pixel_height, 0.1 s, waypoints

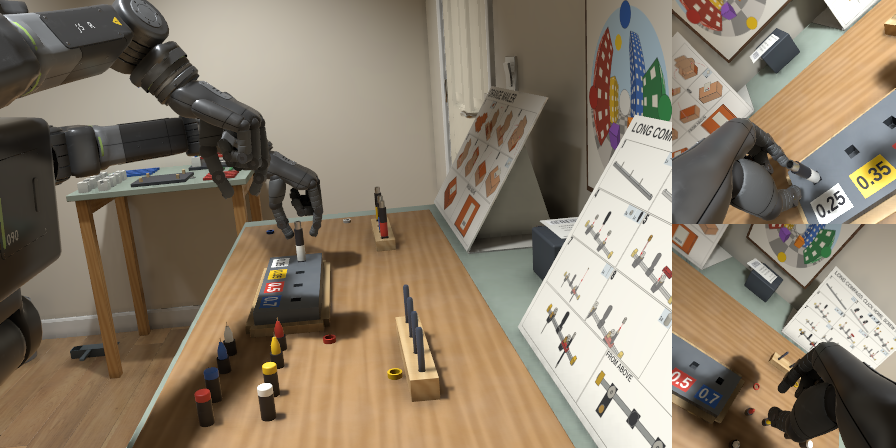R -135 148 841, 0 100 0, 100 0 0, 9, tips 15 30 124, 15 64 125, 6 44 74, -10 41 66, -22 39 59. L -87 280 1109, 2 100 0, -100 2 7, 14, tips 15 -27 125, 15 -67 126, 7 -44 74, -10 -39 64, -22 -39 59. Base. Camera 371, -2 24 97, 100 10 0

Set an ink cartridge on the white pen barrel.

R310220173501500500499t500500500i500500500m500500500r500500500l500500500 L315222078500500500499t500500500i500500500m500500500r500500501l500499500 B500499500
